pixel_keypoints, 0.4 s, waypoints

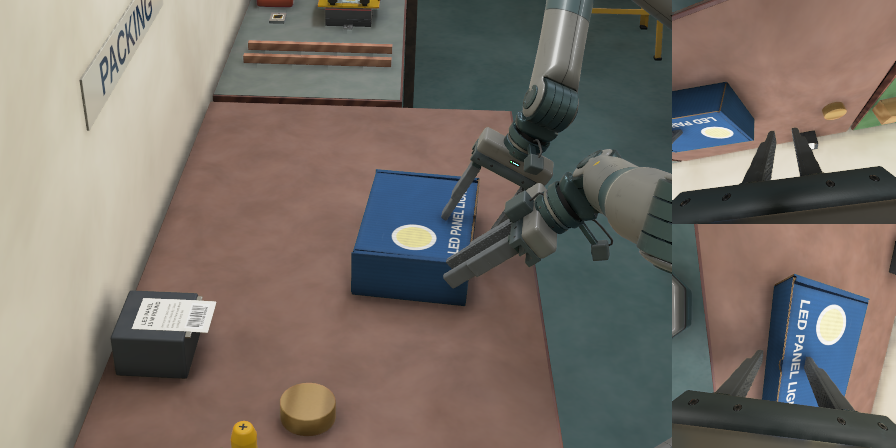R 230 -2 1787, -42 72 56, -89 -46 -8, 76. L 177 68 1536, -73 49 48, -19 53 -83, 30. Base. Camera 1041, 0 -84 -54

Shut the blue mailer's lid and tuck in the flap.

R671396490659494491613458491 L671509502601580499607556500 B500500500
